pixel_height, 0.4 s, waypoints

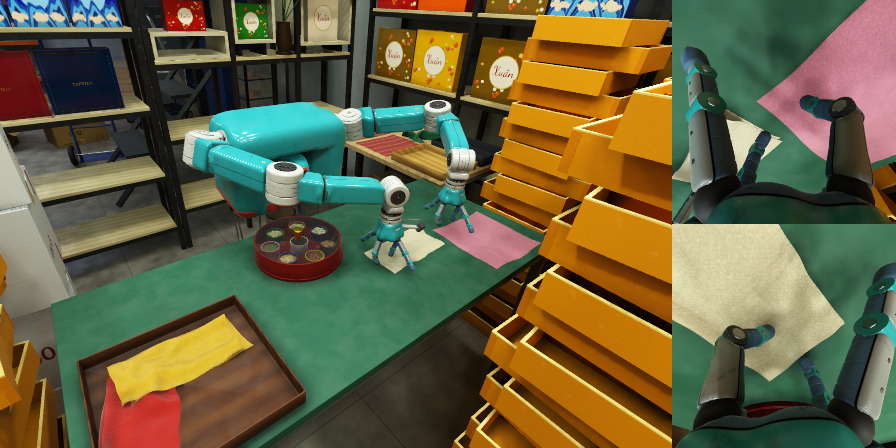R 172 633 863, 1 100 0, -74 1 -67, 45, tips 0 -23 124, 97 0 108, 0 36 125, -96 0 109. L 392 601 1029, 0 100 1, 81 0 58, 50, tips 0 32 123, 90 0 114, 0 -31 123, -96 0 108. Base. Camera 648, 2 52 85, 100 -4 0

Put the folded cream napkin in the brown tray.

R387255010501499499455t500526485i495500504m500460479r505500504 L446220046500500500501t500500500i504500496m500500500r500500501 B500500500
